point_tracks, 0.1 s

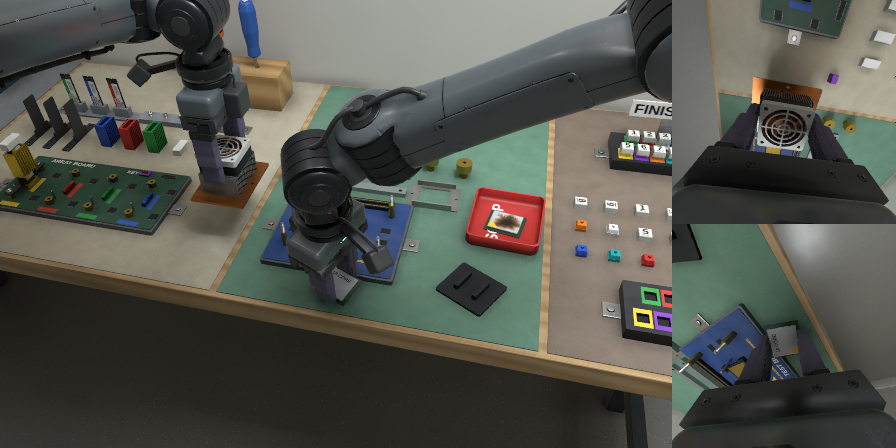R 0 72 796, 10 61 79, -59 67 -44, 37. L -155 -93 846, 5 74 67, 28 -66 70, 68. Base. Camera 608, -6 -74 -67
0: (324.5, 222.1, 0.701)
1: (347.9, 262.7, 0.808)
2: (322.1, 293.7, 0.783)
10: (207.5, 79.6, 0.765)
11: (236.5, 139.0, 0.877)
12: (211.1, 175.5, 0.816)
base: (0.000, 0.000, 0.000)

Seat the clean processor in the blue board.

0: (323.8, 216.2, 0.697)
1: (346.4, 259.0, 0.803)
2: (322.6, 287.4, 0.780)
10: (207.2, 78.7, 0.765)
11: (235.4, 139.8, 0.873)
12: (212.2, 173.0, 0.818)
